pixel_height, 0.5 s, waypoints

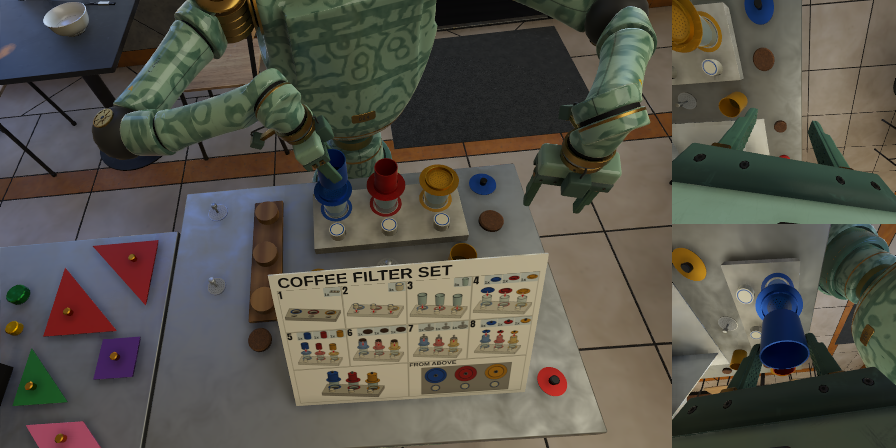R -69 648 534, 36 93 9, -24 0 97, 59. L 328 641 414, 0 100 1, 97 1 -24, 72. Base. Camera 838, -8 85 52, 100 9 0

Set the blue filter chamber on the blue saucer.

R329173161500499500493 B500500500
